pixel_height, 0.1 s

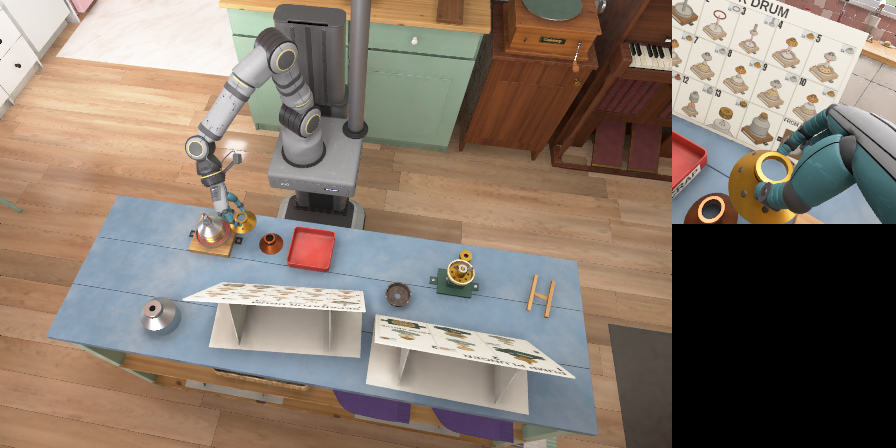R -276 1027 625, 48 88 -6, -13 0 -99, 20, tips 13 17 104, 13 61 105, 5 38 55. Base. Camera 1203, -1 86 51, 100 1 0

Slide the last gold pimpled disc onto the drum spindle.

R213209184501512501485t500504500i501496500m500499501 B500500500
